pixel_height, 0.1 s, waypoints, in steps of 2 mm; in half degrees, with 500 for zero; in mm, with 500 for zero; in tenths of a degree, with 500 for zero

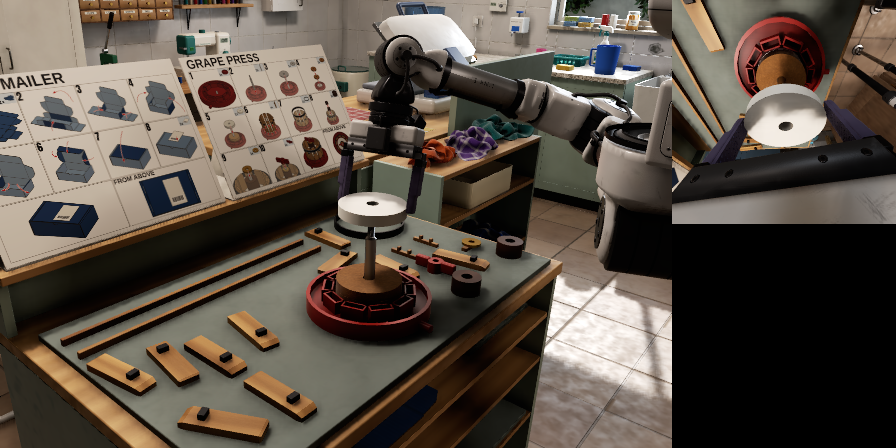R 70 328 918, -13 96 -26, 90 0 -44, 106. Base. Camera 1412, 1 37 93, 100 -2 0

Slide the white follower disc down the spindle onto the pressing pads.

R375217527501500500490 B500500500
